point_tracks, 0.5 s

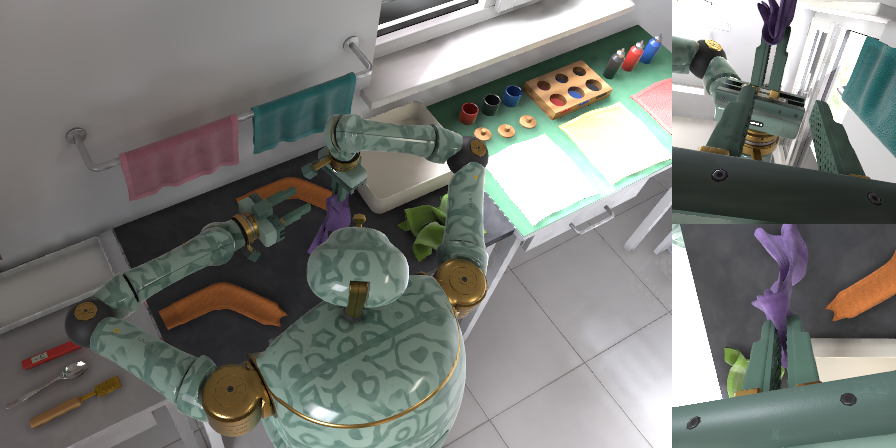R 8 -70 1504, -6 56 83, -68 -63 38, 7. L -85 -52 1438, 79 -45 42, -61 -67 42, 45. Base. Camera 1451, 6 -56 -83
0: (341.8, 159.9, 1.404)
1: (342.2, 196.5, 1.498)
2: (334.3, 189.4, 1.509)
10: (251.2, 223.8, 1.388)
11: (288.3, 190.0, 1.452)
12: (305.4, 209.5, 1.424)
base: (0.000, 0.000, 0.000)

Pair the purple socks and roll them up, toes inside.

0: (332.5, 138.2, 1.350)
1: (333.1, 177.9, 1.444)
2: (325.6, 170.0, 1.455)
10: (251.2, 223.8, 1.388)
11: (288.2, 190.0, 1.452)
12: (305.4, 209.4, 1.424)
